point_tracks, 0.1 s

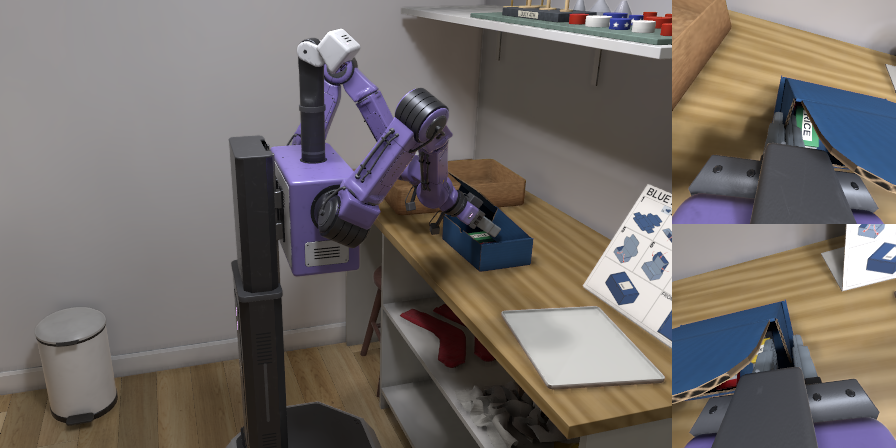R 416 11 1763, 79 47 40, 24 37 -90, 26. L 361 -63 1957, 78 47 41, 28 32 -91, 6. Base. Camera 778, -1 -93 -37
0: (458.4, 205.9, 1.714)
1: (486.5, 224.0, 1.783)
2: (494.2, 230.5, 1.742)
10: (427.1, 181.7, 1.908)
11: (458.2, 203.1, 1.945)
12: (454.3, 200.5, 1.969)
base: (0.000, 0.000, 0.000)

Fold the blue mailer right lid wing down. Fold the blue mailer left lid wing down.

0: (453.2, 200.0, 1.700)
1: (480.9, 218.7, 1.771)
2: (488.5, 225.6, 1.730)
10: (427.3, 181.7, 1.908)
11: (457.9, 202.9, 1.948)
12: (454.9, 200.9, 1.966)
